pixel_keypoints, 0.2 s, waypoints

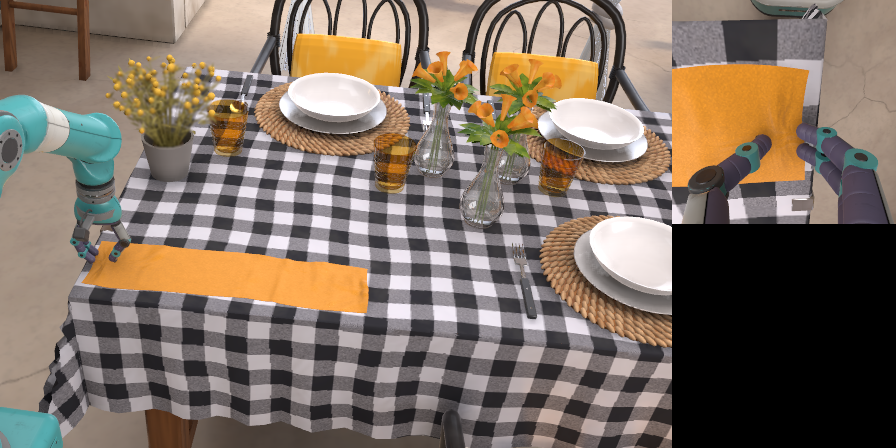R -397 51 1306, -10 79 60, -99 -10 -3, 20, tips 0 -17 122, 10 17 123, -10 16 123. Camera 1628, 7 -80 -59

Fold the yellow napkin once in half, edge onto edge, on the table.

R262463503278550503258546503t500500499i500500500m500500500
